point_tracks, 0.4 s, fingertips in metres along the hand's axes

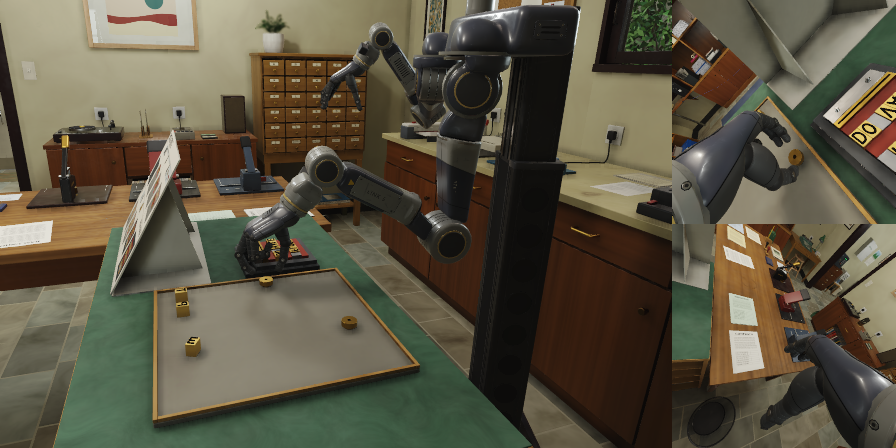R 17 -370 1519, -2 95 32, -96 -11 27, 96, tips 15 -12 123, 21 106 124, 4 106 125, -13 107 122, -28 104 102. L -141 85 973, -2 95 33, 99 -2 11, 38, tips 15 -20 124, 24 -72 125, 6 -74 125, -10 -40 66, -21 -39 60. Base. Camera 446, 2 -95 -32
0: (341.3, 65.1, 1.480)
1: (358.4, 106.0, 1.503)
2: (323.0, 104.4, 1.535)
3 thumb: (0.015, -0.012, 0.123)
4 index: (0.021, 0.106, 0.124)
5 middle: (0.004, 0.106, 0.125)
6 ring: (-0.013, 0.107, 0.122)
7 little: (-0.028, 0.104, 0.102)
10: (263.2, 208.1, 0.934)
11: (279.2, 264.6, 0.976)
12: (250.2, 265.4, 0.969)
13 thumb: (0.015, -0.020, 0.124)
14 index: (0.024, -0.072, 0.125)
15 middle: (0.006, -0.074, 0.125)
16 ring: (-0.010, -0.040, 0.066)
17 little: (-0.021, -0.039, 0.060)
base: (0.000, 0.000, 0.000)

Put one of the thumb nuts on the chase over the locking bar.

10: (263.6, 214.9, 0.940)
11: (277.2, 271.1, 0.980)
12: (253.1, 271.7, 0.975)
13 thumb: (0.015, -0.022, 0.124)
14 index: (0.024, -0.072, 0.126)
15 middle: (0.006, -0.073, 0.125)
16 ring: (-0.010, -0.041, 0.066)
